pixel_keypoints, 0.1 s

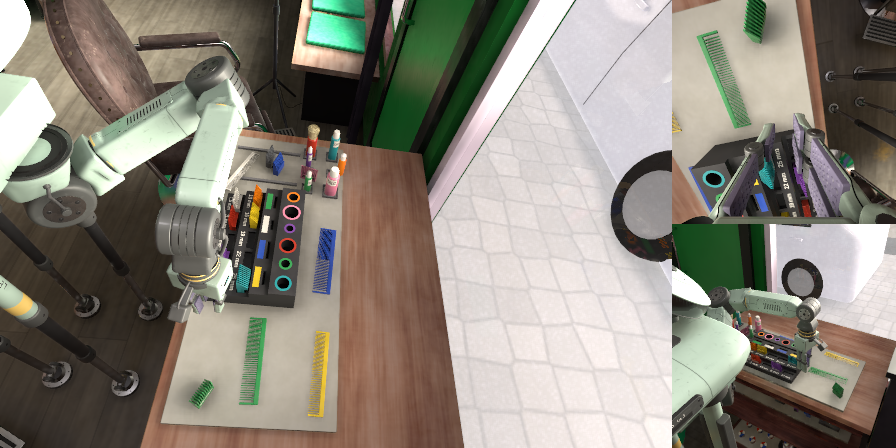R -236 146 696, -17 56 81, -96 -30 1, 22. Base. Camera 798, 16 -56 -81

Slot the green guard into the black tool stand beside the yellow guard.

R359620449380667453356651458 B500500500
